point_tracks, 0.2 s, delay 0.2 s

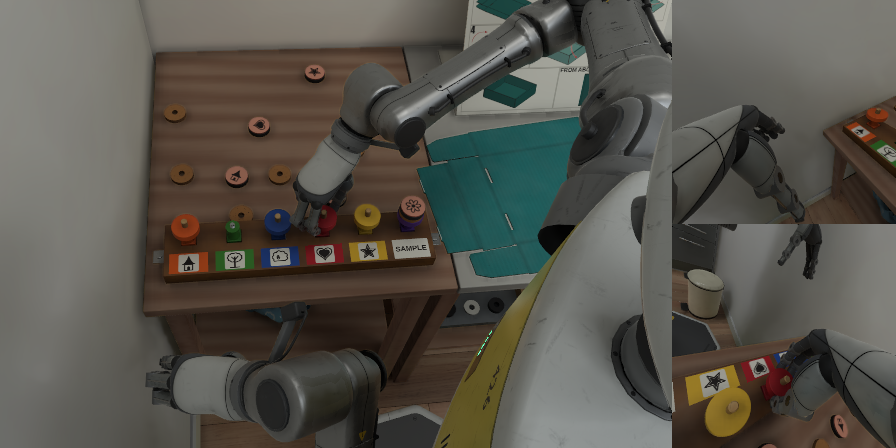R -21 -14 1022, -6 51 86, -71 58 -40, 37, tips 14 24 134, 26 78 135, 7 78 135, -11 44 63. L -164 191 795, -10 18 98, 100 1 10, 104, tips 9 10 133, 25 -112 135, 6 -113 135, -11 -113 131. Base. Camera 1718, 7 -51 -86
0: (326.3, 173.6, 0.919)
1: (334.9, 205.3, 1.033)
2: (310.6, 224.5, 1.010)
3: (0.014, 0.024, 0.134)
4: (0.026, 0.078, 0.135)
5: (0.007, 0.078, 0.135)
6: (-0.011, 0.044, 0.063)
10: (200.3, 373.8, 0.678)
11: (258.3, 367.1, 0.802)
12: (163.4, 368.3, 0.789)
13: (0.009, 0.010, 0.133)
14: (0.025, -0.112, 0.135)
15: (0.006, -0.113, 0.135)
16: (-0.011, -0.113, 0.131)
base: (0.000, 0.000, 0.000)

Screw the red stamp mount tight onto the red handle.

0: (327.7, 175.3, 0.917)
1: (335.3, 217.4, 1.021)
2: (310.5, 215.2, 1.019)
3: (0.016, 0.045, 0.129)
4: (0.025, 0.066, 0.133)
5: (0.006, 0.067, 0.132)
6: (-0.011, 0.046, 0.060)
10: (200.7, 373.5, 0.678)
11: (258.5, 367.0, 0.802)
12: (163.5, 368.1, 0.789)
